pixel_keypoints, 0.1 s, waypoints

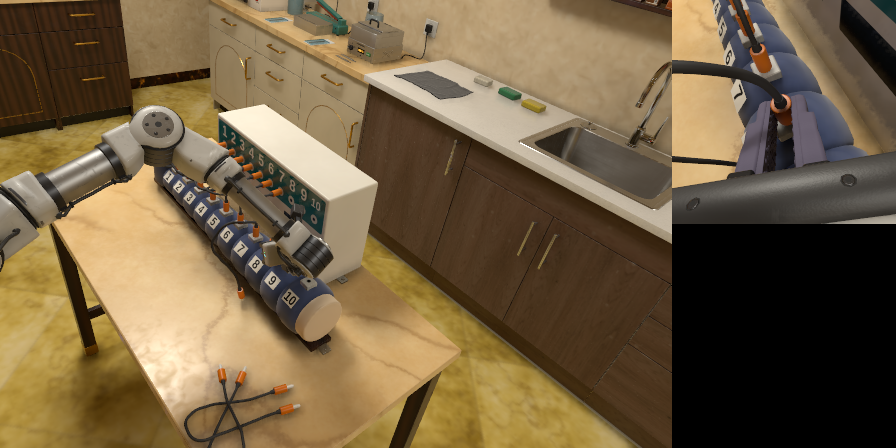R -144 48 1124, -44 -7 90, 89 -18 42, 14. Base. Camera 1687, 13 -79 -59

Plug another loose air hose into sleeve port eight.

R455547513434542515441539510 B500501500
